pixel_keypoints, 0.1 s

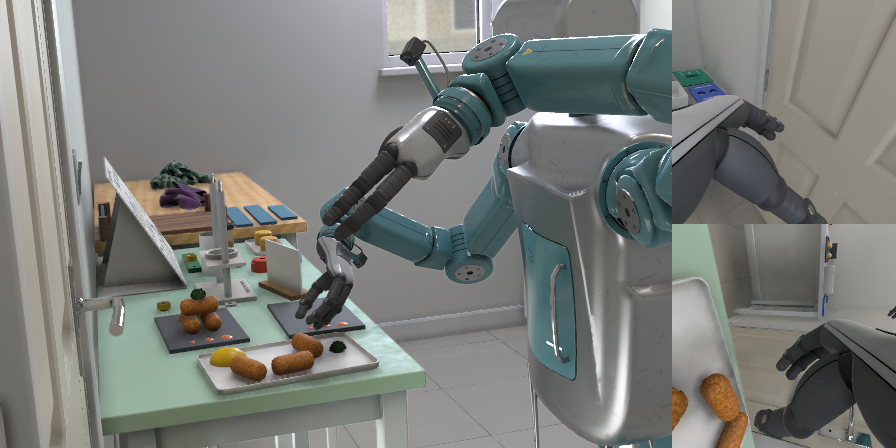R -44 153 1487, -58 80 -16, 41 12 -90, 49, tips 15 15 124, 21 79 125, 4 79 125. L 11 -17 895, -72 65 26, 14 -23 96, 96, tips 15 12 123, 21 -106 124, 4 -106 125. Base. Camera 537, -5 -98 -20

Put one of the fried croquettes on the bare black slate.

R515557505463632504481648503t500500500i500500500m500501500 L598352500
